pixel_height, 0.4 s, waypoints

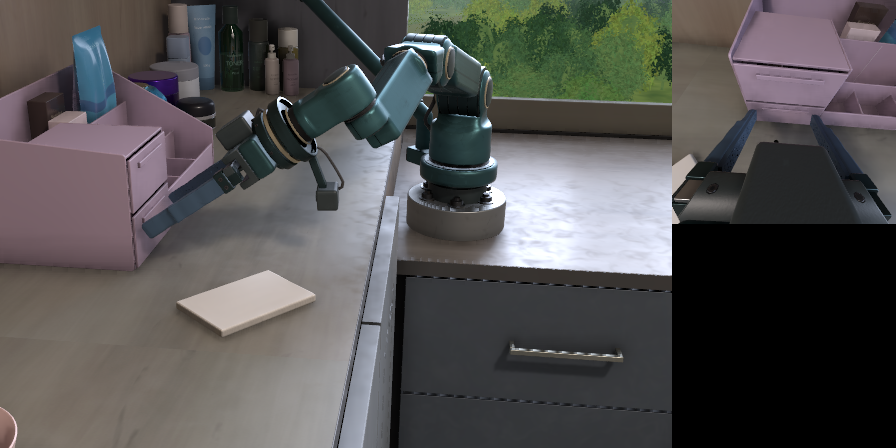R -175 322 846, -81 58 10, 12 0 99, 80. Camera 369, 0 37 93, 100 -1 0

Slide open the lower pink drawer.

R163209047500500500500
